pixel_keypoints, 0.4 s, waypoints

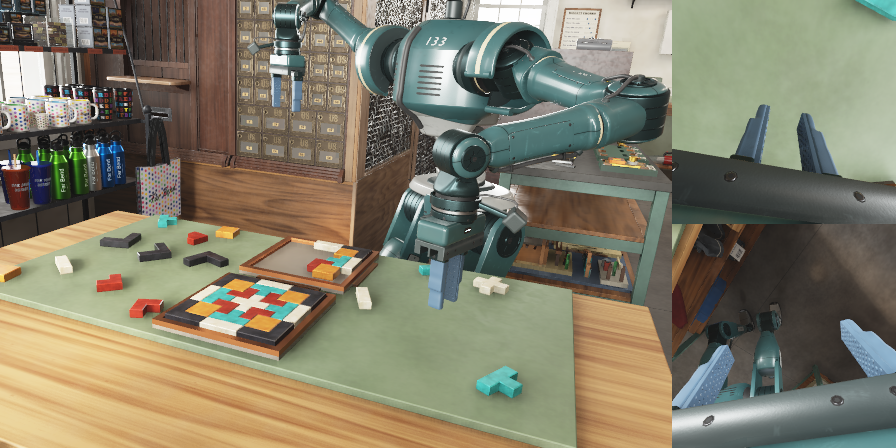R -127 -304 1420, -5 96 29, -49 -27 82, 110. L 157 105 814, -6 96 29, -67 18 -72, 30. Base. Camera 403, 5 -96 -29

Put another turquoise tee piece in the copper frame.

R451247500 L682550348657692354679675355 B500500500
